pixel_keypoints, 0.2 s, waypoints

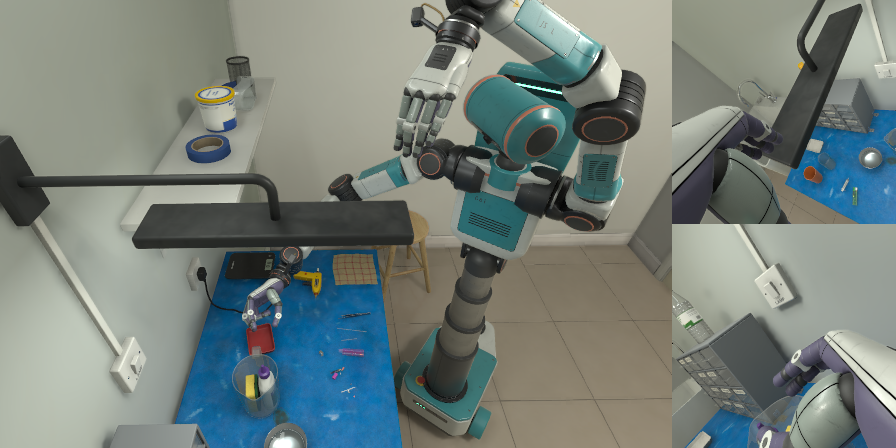R -192 269 1059, 22 81 -54, -96 11 -24, 40, tips 15 20 122, 24 75 123, 6 75 123, -9 32 78, -18 32 70. L 136 -150 650, 1 77 64, 59 -52 62, 93, tips 15 10 122, 21 -103 119, 4 -105 123, -13 -106 119, -28 -102 98. Camera 1108, -1 -77 -63

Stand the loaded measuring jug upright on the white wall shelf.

R427594545437643521416647531t500500500i500500499r499500499l501500500 L591250500596345500564383499
